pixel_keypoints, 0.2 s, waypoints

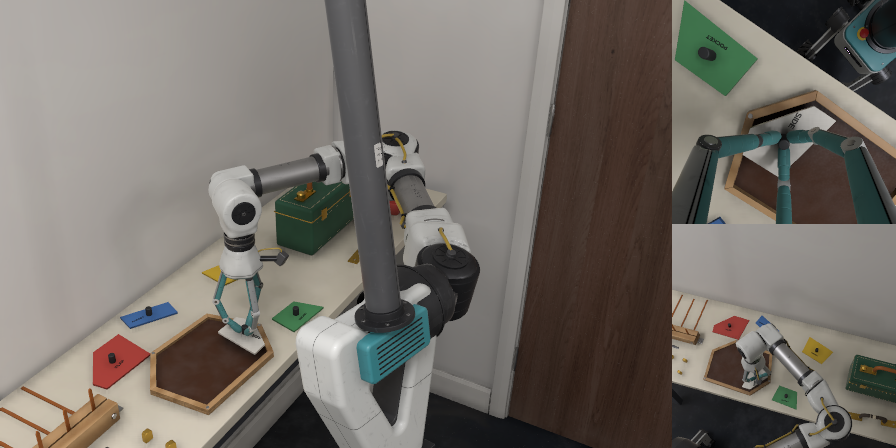R -188 215 1641, -1 86 51, -47 44 -76, 8, tips 0 -10 199, 8 5 199, -10 6 199. Base. Camera 1861, 0 -86 -51

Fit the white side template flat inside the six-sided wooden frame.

R408583499414649497408657501t500513495i483489492m517489492 B500500500
